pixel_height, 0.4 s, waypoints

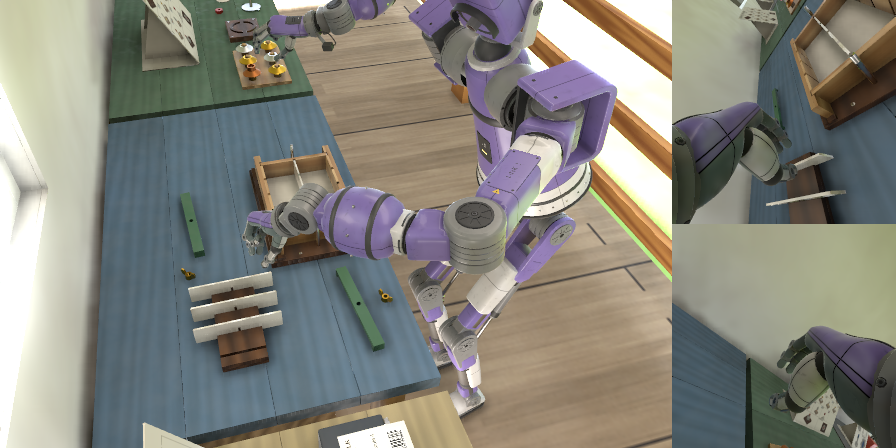R -186 722 1435, -52 82 23, -85 -52 -4, 40, tips 15 19 124, 24 74 126, 6 74 126, -10 40 66. L -158 853 808, -33 93 -18, 51 2 -86, 25, tips 15 -27 124, 23 -67 126, 6 -67 125, -10 -40 66. Base. Camera 946, 0 69 73, 100 0 0

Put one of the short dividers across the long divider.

R267051224500500500501t500500500i500499500m500500500r500500500 L252278075491527517501t500500500i500500500m500500500r500500499 B500500500
